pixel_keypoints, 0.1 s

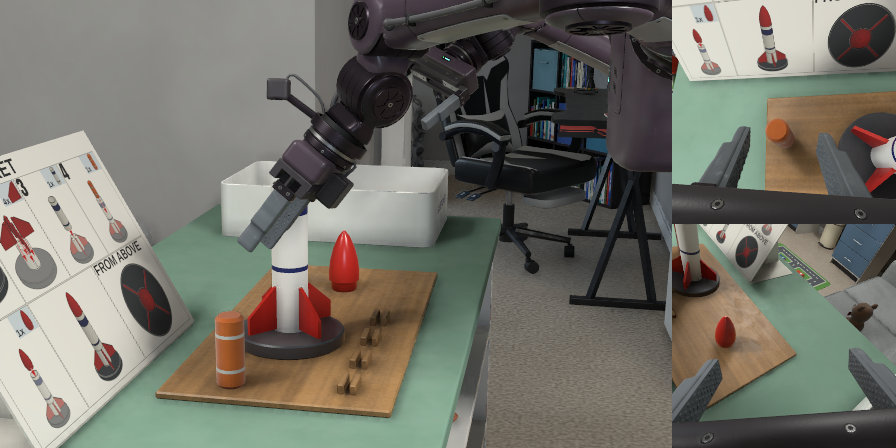R 110 -193 1614, -73 61 -31, -64 -47 60, 110. L -85 15 1111, -61 77 19, 26 -3 97, 57. Camera 459, 0 -97 -24

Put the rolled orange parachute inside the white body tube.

R616262500593348500539300500 L487449496417549495411576494
